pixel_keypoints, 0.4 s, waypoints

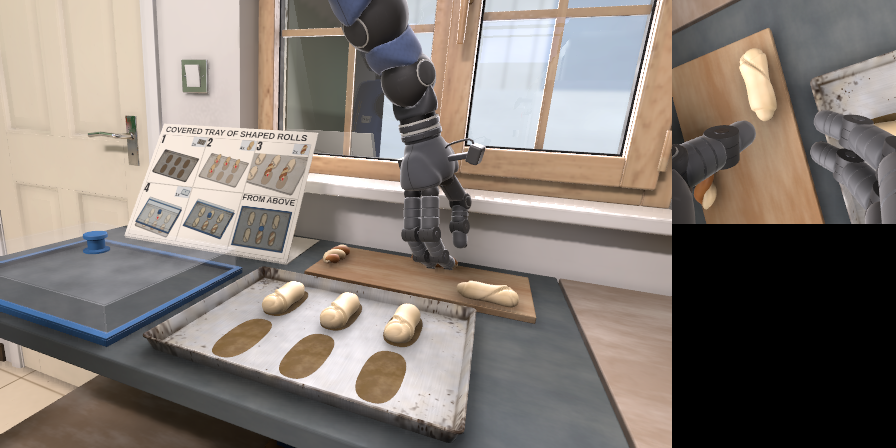R 180 36 628, 29 92 26, -66 39 -64, 50, tips 0 -37 176, 15 35 178, -15 36 178. Base. Camera 281, 5 -97 -24

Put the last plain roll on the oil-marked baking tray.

R631449519653534527649566502t500500500i500501500m500500501 B500500500
